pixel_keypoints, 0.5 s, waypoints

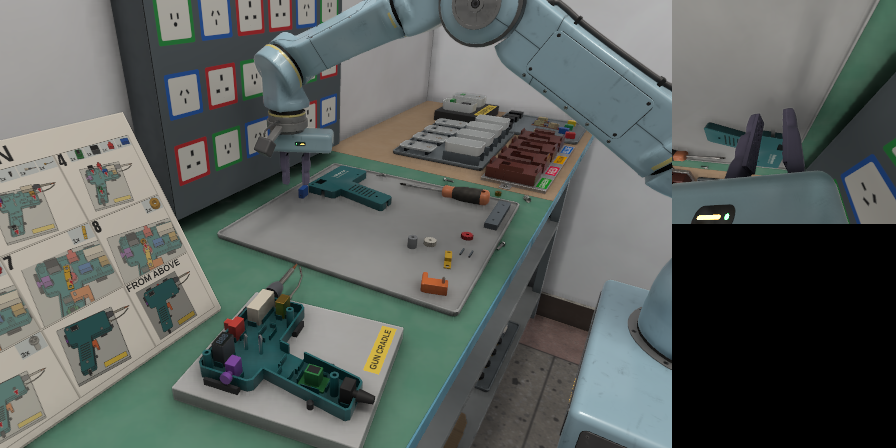R -84 -85 868, -1 89 46, -100 -5 8, 24. Base. Camera 414, 1 -89 -46

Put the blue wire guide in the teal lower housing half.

R460338616473428603451423616 B500500500
